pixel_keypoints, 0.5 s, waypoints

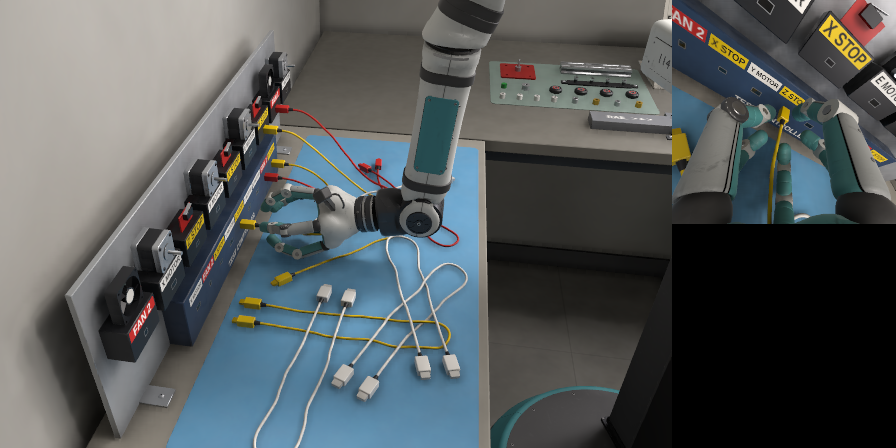R -105 -4 1075, -96 7 28, 24 -30 92, 42, tips 0 -29 147, 27 -9 147, 17 23 147, -17 23 146, -27 -9 146. Camera 688, -1 -81 -59

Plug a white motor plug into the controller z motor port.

R519513423444505458470485456t500496500i503498500m502503500r497504500l496499500
